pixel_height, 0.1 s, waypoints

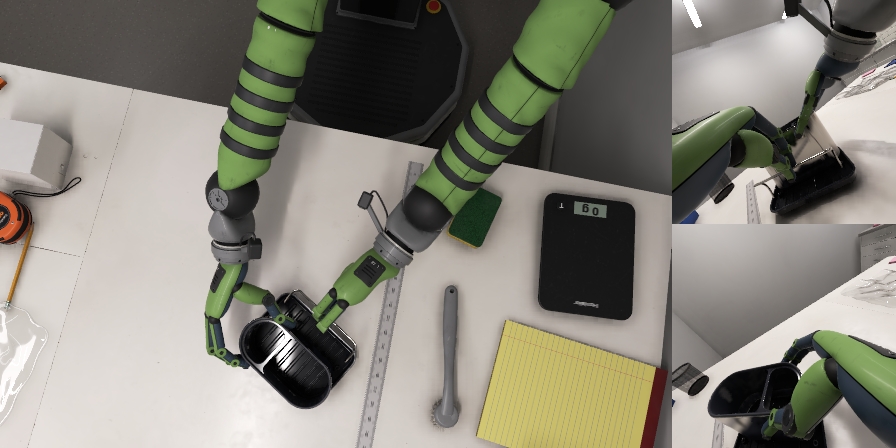R -102 922 -8, 53 60 -60, -78 7 -62, 80, tips 16 -4 144, 24 91 144, 6 92 144. L -2 942 31, -37 81 -46, 53 59 61, 0, tips 14 -33 146, 23 -48 144, 7 -49 144. Camera 1029, 1 98 19, 100 -1 0

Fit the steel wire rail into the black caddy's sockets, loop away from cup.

R268336105498500502484t501524501i497473496m500487498 L325317084498499504500t502484499i498510496m499506497
